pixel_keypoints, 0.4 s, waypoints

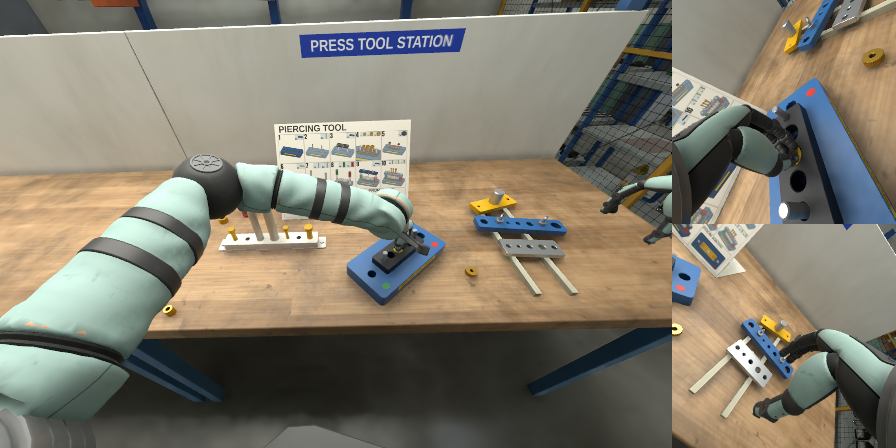R 521 -3 416, 2 73 68, -2 -68 73, 64, tips 13 1 104, 20 78 105, 6 78 105. L 160 57 595, 4 73 69, -53 60 -60, 1, tips 13 -34 103, 20 -46 104, 5 -48 104. Base. Camera 518, -3 -73 -68

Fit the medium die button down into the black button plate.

R855403509815523503768471511t500500500i500500500m500500500 L571470485560533478565520493t500509504i501493502m501498502
